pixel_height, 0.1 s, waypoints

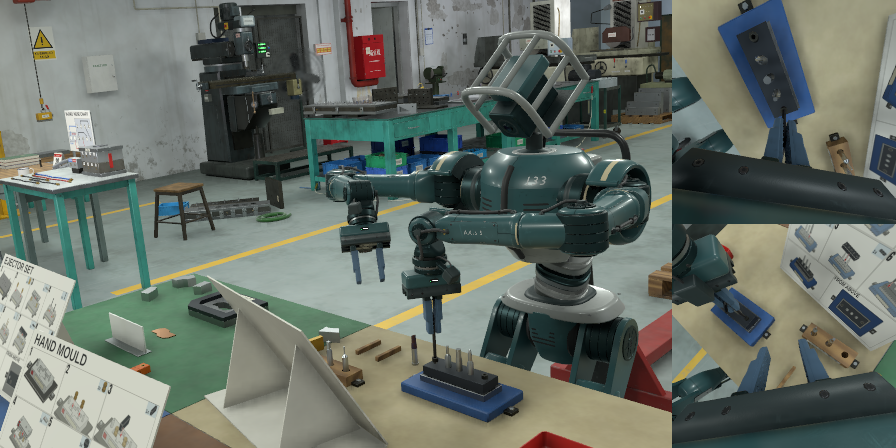R 34 493 1564, 4 79 -62, -100 1 -5, 40. L 152 567 1425, 0 100 0, -99 0 -15, 5. Base. Camera 703, -2 23 97, 100 9 0

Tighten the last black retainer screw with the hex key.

R369276210501500501500 L433329129500496500495 B500500500
